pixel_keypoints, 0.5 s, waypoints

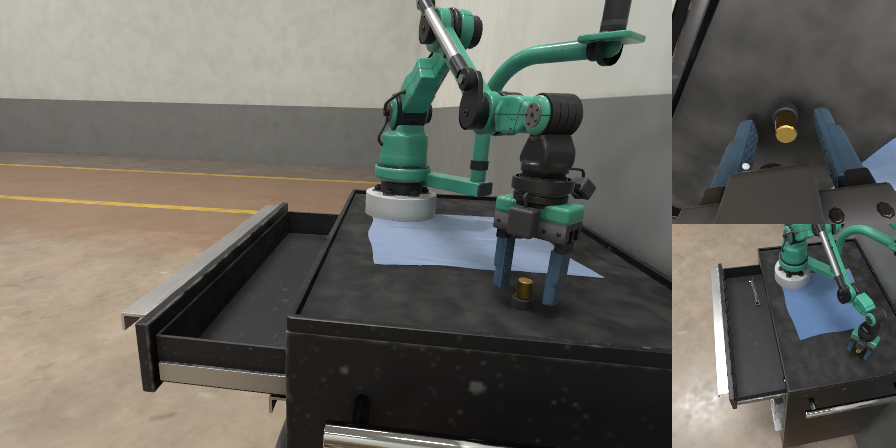R 209 66 448, -2 96 27, -60 -23 76, 46. Camera 316, 3 -96 -27

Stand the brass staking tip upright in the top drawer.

R705426500697593541679583462
